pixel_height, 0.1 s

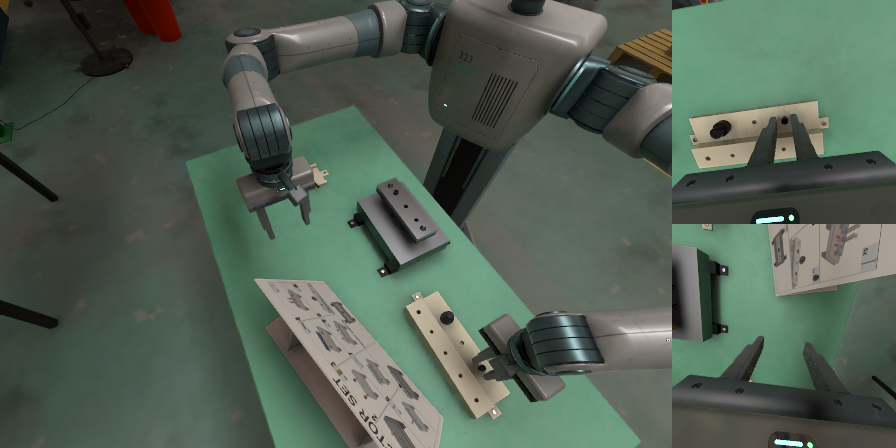R -112 557 351, 0 100 0, -90 0 -45, 72. L 307 699 84, 0 100 1, 45 1 -89, 25. Base. Camera 741, -1 84 54, 100 1 0

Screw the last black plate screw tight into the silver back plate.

R287224184500500500500 L483366038500500500500 B500500500
